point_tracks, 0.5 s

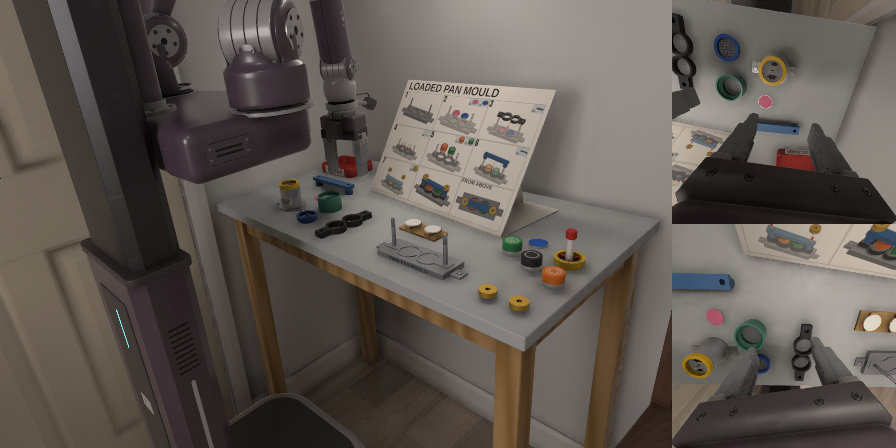R 26 -129 1135, 10 91 40, 79 17 -59, 72. L -100 -221 1254, 11 91 41, -60 -26 75, 70. Base. Camera 449, -10 -91 -40
0: (341.4, 115.1, 1.087)
1: (330.7, 165.1, 1.162)
2: (363.0, 169.1, 1.108)
10: (288.4, 88.4, 1.205)
11: (286.3, 134.0, 1.288)
12: (305.5, 138.7, 1.220)
base: (0.000, 0.000, 0.000)

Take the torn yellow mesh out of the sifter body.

0: (395.5, 119.2, 0.996)
1: (384.4, 171.5, 1.079)
2: (413.4, 180.1, 1.006)
10: (280.7, 113.4, 1.173)
11: (281.0, 158.2, 1.258)
12: (296.3, 165.4, 1.184)
